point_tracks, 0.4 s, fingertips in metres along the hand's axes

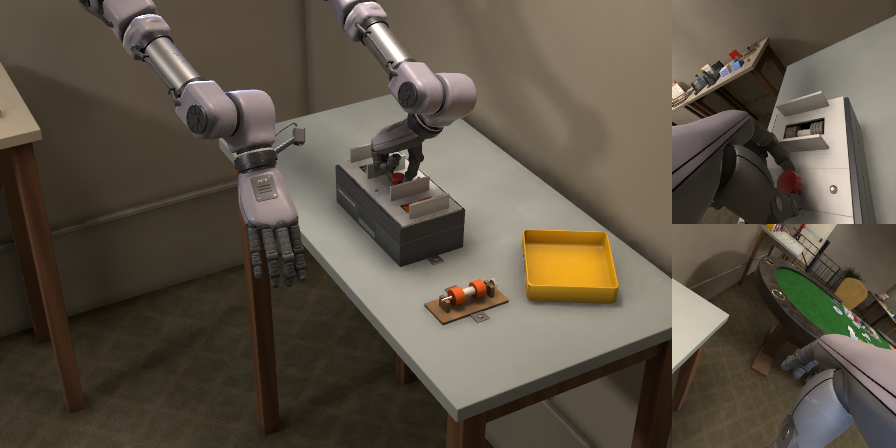R -82 48 1675, 2 84 55, 35 51 -79, 96, tips 15 -12 123, 26 105 124, 5 106 125, -16 106 122, -40 102 103. L 111 -86 1986, 3 84 55, 87 25 -43, 9, tips 14 -28 124, 22 -62 125, 5 -43 71, -11 -40 63, -27 -37 57. Base. Camera 1124, -2 -84 -55
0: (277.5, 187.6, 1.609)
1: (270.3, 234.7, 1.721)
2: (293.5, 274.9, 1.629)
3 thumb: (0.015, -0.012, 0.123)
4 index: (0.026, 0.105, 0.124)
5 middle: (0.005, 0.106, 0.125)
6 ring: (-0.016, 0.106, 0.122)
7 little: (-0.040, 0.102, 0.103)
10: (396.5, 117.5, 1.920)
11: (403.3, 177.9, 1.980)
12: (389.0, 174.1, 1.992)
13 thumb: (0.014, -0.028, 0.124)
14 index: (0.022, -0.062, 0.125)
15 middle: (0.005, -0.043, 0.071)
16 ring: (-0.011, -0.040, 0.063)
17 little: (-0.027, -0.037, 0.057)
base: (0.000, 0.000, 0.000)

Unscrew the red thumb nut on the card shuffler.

0: (277.3, 187.6, 1.609)
1: (270.2, 234.7, 1.720)
2: (293.4, 274.9, 1.629)
10: (398.0, 118.0, 1.917)
11: (403.1, 175.4, 1.986)
12: (392.9, 177.6, 1.980)
13 thumb: (0.018, -0.044, 0.120)
14 index: (0.021, -0.048, 0.120)
15 middle: (0.005, -0.043, 0.066)
16 ring: (-0.011, -0.040, 0.059)
17 little: (-0.027, -0.038, 0.053)
